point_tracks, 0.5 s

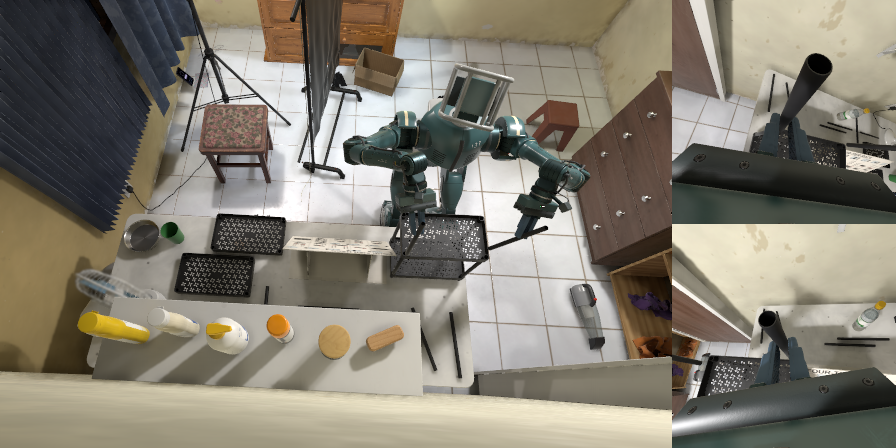R 250 19 1156, 13 92 37, -98 18 -9, 13. L 582 32 1180, -24 89 40, -96 -15 -24, 13. Base. Camera 1582, 2 -39 -92
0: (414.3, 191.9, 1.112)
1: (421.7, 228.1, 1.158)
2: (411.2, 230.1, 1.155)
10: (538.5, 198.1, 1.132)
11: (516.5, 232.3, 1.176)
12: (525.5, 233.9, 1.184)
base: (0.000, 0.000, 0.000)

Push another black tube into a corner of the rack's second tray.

0: (413.8, 193.0, 1.119)
1: (419.1, 229.3, 1.164)
2: (412.8, 230.5, 1.162)
10: (524.4, 199.6, 1.134)
11: (505.6, 234.2, 1.180)
12: (511.9, 235.9, 1.179)
